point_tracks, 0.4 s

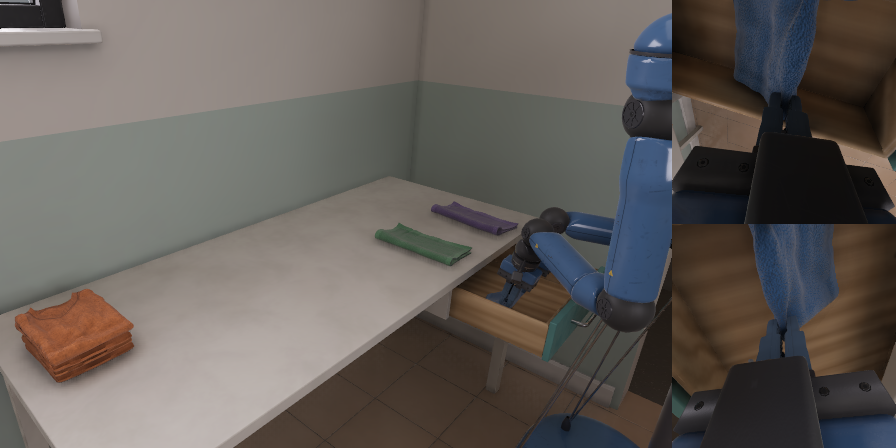R 542 180 1423, -17 84 52, -73 -46 51, 8. L 469 210 1348, -17 84 52, 73 46 -50, 9. Base. Camera 1484, 2 -92 -40
0: (538.0, 251.6, 1.361)
1: (526.5, 287.6, 1.416)
2: (517.5, 282.5, 1.430)
10: (521.8, 264.9, 1.286)
11: (510.5, 302.5, 1.341)
12: (501.0, 296.8, 1.356)
base: (0.000, 0.000, 0.000)

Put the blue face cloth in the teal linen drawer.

0: (544.4, 254.5, 1.352)
1: (535.8, 292.0, 1.401)
2: (527.5, 288.1, 1.414)
10: (529.0, 268.2, 1.277)
11: (520.5, 307.3, 1.326)
12: (512.0, 303.0, 1.339)
